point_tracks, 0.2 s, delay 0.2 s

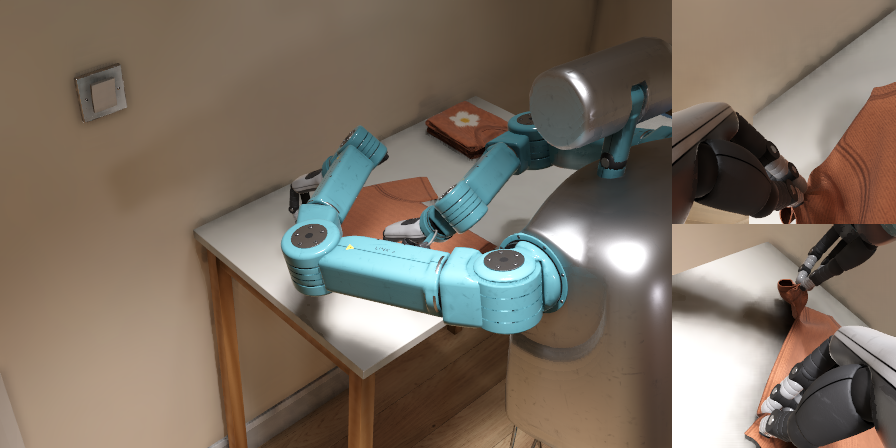R 114 91 1625, -8 83 55, -65 -46 60, 0, tips 15 38 125, 21 50 125, 5 49 126. L -48 -2 1702, -5 84 53, 88 29 -38, 0, tips 14 -44 124, 22 -48 125, 5 -51 126. Base. Camera 1097, 0 -80 -60
0: (404.4, 217.9, 1.559)
1: (400.4, 274.8, 1.619)
2: (392.9, 269.4, 1.631)
3: (0.015, 0.038, 0.125)
4: (0.021, 0.050, 0.125)
5: (0.005, 0.049, 0.126)
10: (312.3, 167.5, 1.638)
11: (314.5, 223.5, 1.698)
12: (305.6, 220.4, 1.706)
13: (0.014, -0.044, 0.124)
14: (0.022, -0.048, 0.125)
15: (0.005, -0.051, 0.126)
base: (0.000, 0.000, 0.000)

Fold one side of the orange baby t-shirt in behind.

0: (404.9, 217.4, 1.559)
1: (400.6, 274.3, 1.619)
2: (393.1, 269.0, 1.631)
3: (0.021, 0.080, 0.102)
4: (0.018, 0.025, 0.111)
5: (0.005, 0.034, 0.117)
10: (313.1, 166.5, 1.639)
11: (315.0, 222.6, 1.699)
12: (306.1, 219.6, 1.706)
13: (0.020, -0.082, 0.102)
14: (0.018, -0.023, 0.111)
15: (0.005, -0.037, 0.118)
